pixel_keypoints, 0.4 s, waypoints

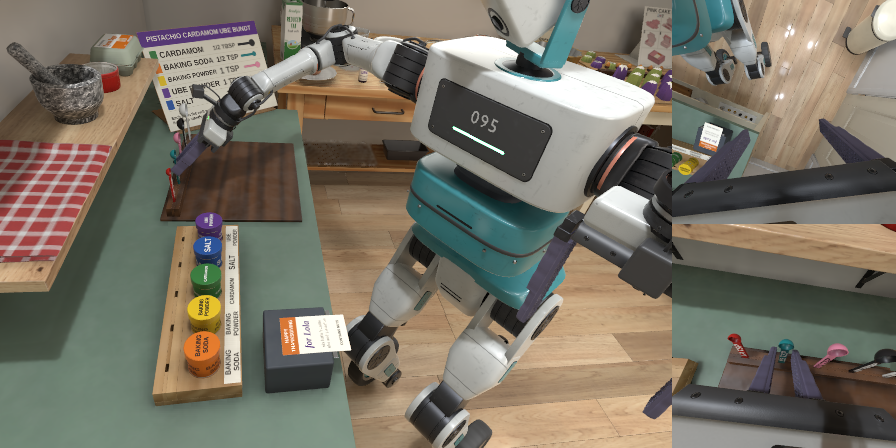R -393 -146 1089, -72 59 36, -13 -63 76, 27. L 262 133 452, -11 78 62, 64 53 -55, 128. Base. Camera 684, 11 -78 -62

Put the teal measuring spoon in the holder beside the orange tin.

R371368503340421507343409499 L813566500 B500500500
